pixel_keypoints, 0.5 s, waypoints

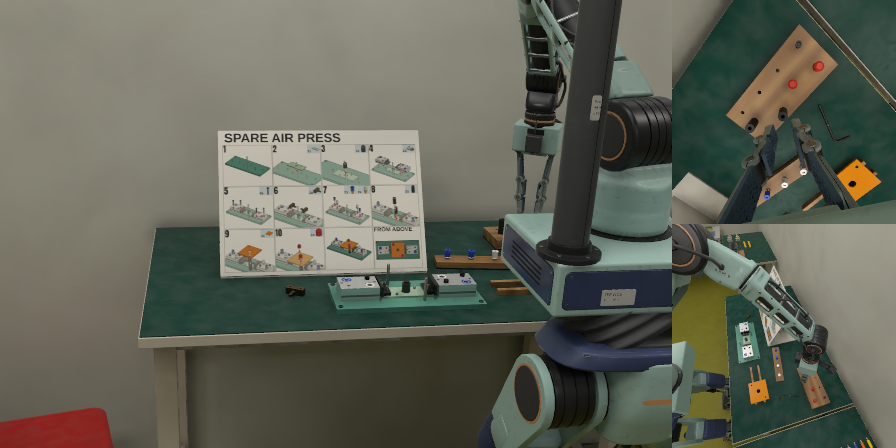R 426 -43 1832, -3 94 33, 92 16 -37, 24. Base. Camera 649, 3 -94 -33

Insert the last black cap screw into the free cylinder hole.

R727385541712460536731461545 B500500500
